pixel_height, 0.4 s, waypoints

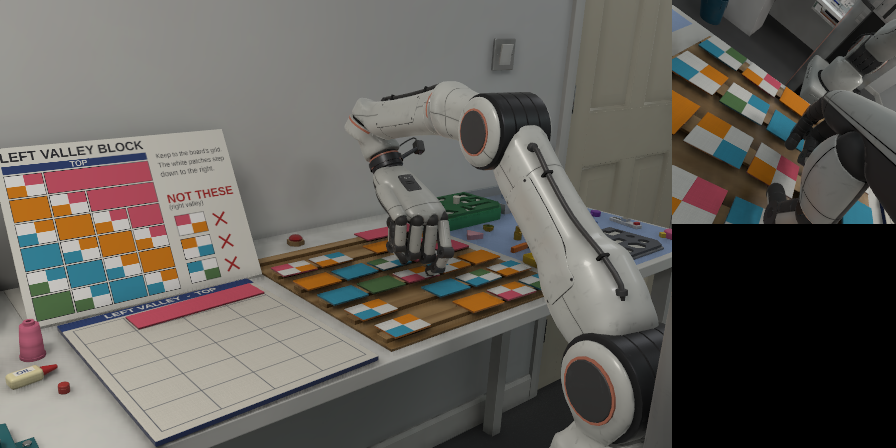R 162 449 1178, -1 100 1, 56 1 -83, 33, tips 22 28 161, 22 104 162, 9 62 105, -14 57 94, -30 56 84. Base. Camera 479, 1 30 96, 100 -2 0

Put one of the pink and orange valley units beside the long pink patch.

R415275013500500500493t501505493i501495494m500500499r500500500l500500500 B500500500
